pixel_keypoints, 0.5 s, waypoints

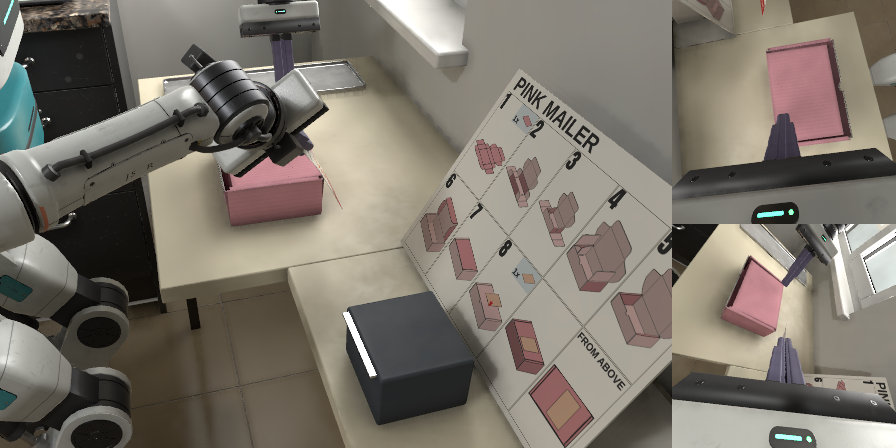R -46 -106 857, 21 2 98, 80 -58 -16, 0. L -82 -203 1119, 9 97 22, -97 14 -21, 0. Base. Camera 607, 1 -81 -59

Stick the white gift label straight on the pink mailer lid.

R406293694428326670440312669 L444214500 B500500500
